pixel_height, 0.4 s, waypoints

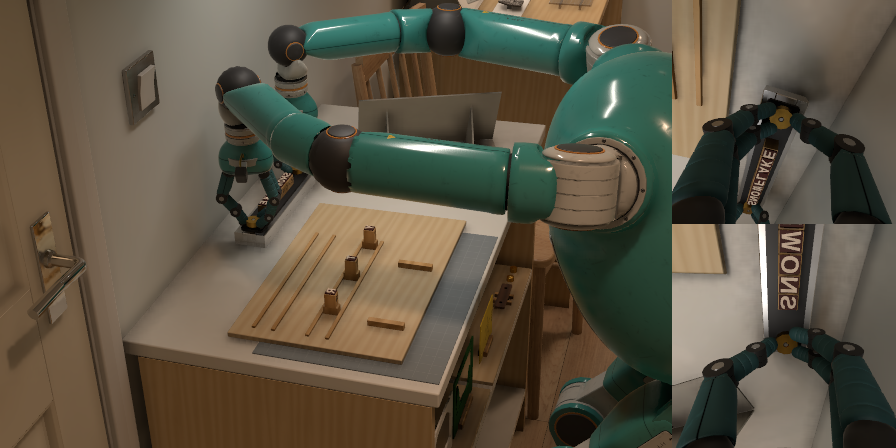R -109 899 1831, 1 100 1, -97 0 24, 13, tips 0 -16 144, 12 14 145, -12 16 146. L -181 899 1639, 1 100 0, -100 1 7, 13, tips 0 15 144, 12 -16 146, -12 -15 146. Base. Camera 943, -2 49 87, 100 4 0

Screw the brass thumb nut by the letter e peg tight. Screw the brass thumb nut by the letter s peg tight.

R296164044500501500487t500525487i500483492m500480491 L250215044500500500487t500476487i500521491m500517493 B500500500
